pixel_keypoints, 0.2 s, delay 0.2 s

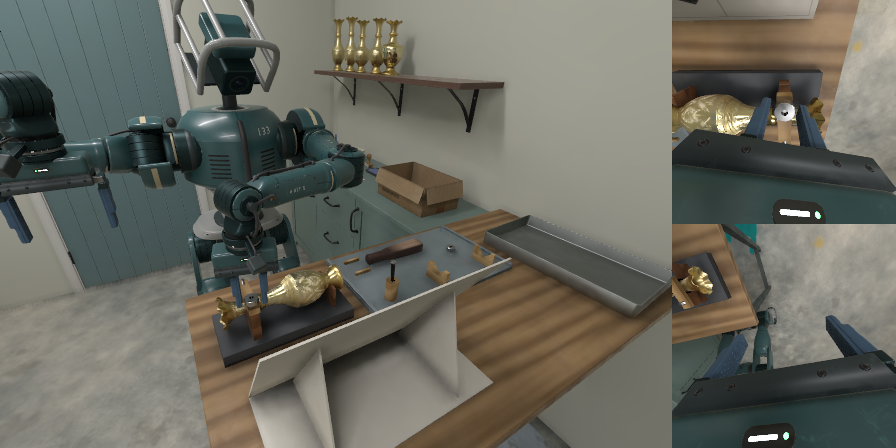R -451 5 538, -2 89 46, -88 21 -43, 110. L -165 145 620, -2 89 46, -97 11 -24, 37. Base. Camera 1379, 2 -89 -46

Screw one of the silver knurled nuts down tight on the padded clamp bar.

R207399500 L408531500407622473424596525 B500500500
